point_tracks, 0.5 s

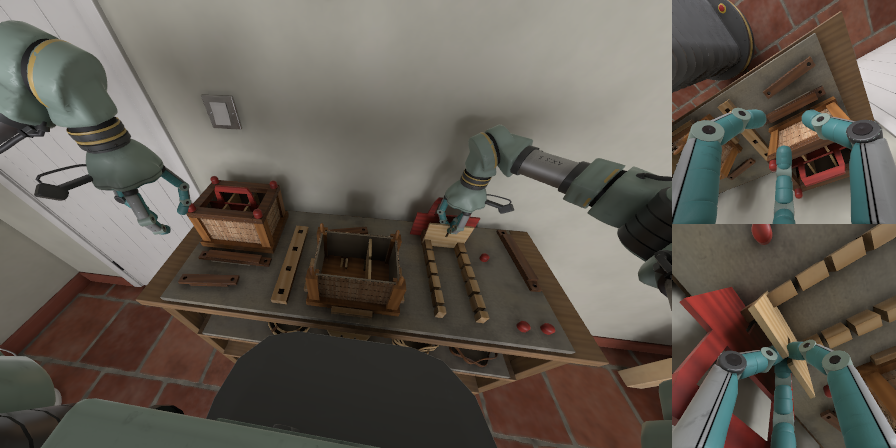R 328 6 643, 1 70 72, -92 28 -27, 0, tips 0 -7 145, 9 5 146, -5 2 145. L -333 -14 436, 1 70 72, -99 -9 10, 44, tips 0 30 146, 26 -15 146, -26 -15 147. Base. Camera 568, 0 -70 -72
0: (466.6, 191.9, 0.557)
1: (451.9, 224.2, 0.646)
2: (446.4, 226.2, 0.640)
3: (0.000, -0.007, 0.145)
4: (0.009, 0.005, 0.146)
5: (-0.005, 0.002, 0.145)
10: (121.5, 160.7, 0.350)
11: (149.2, 214.5, 0.439)
12: (179.1, 217.4, 0.433)
13: (0.000, 0.030, 0.146)
14: (0.026, -0.015, 0.146)
15: (-0.026, -0.015, 0.147)
base: (0.000, 0.000, 0.000)

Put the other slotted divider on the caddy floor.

0: (469.3, 186.3, 0.545)
1: (459.4, 218.0, 0.639)
2: (442.7, 223.9, 0.623)
3: (0.000, 0.020, 0.125)
4: (-0.027, -0.016, 0.111)
5: (0.028, -0.016, 0.111)
10: (121.5, 160.6, 0.350)
11: (149.3, 214.5, 0.439)
12: (179.1, 217.4, 0.433)
13: (0.000, 0.029, 0.147)
14: (0.025, -0.015, 0.146)
